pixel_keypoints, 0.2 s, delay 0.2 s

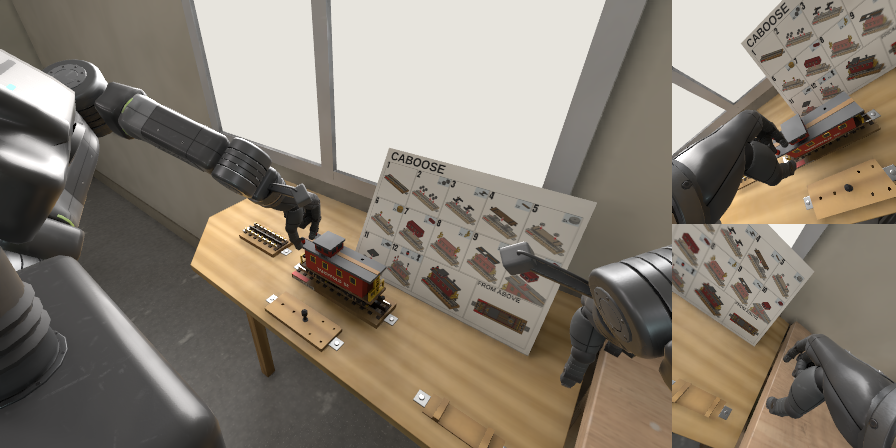R 299 162 433, 4 83 56, 64 -45 62, 41, tips 15 8 124, 15 85 125, 7 43 74, -10 40 66, -22 39 60. L -62 29 703, 4 82 57, -59 48 -65, 12, tips 15 -27 125, 15 -66 126, 6 -44 74, -10 -40 66, -21 -39 59. Base. Camera 586, -3 -82 -56

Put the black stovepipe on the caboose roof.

R778588499732721496744667502t499500500i500500500m500500500r500500499l500500499 L460490462465573464467560466t500500500i500500500m500500499r500500500l500500500 B500500500
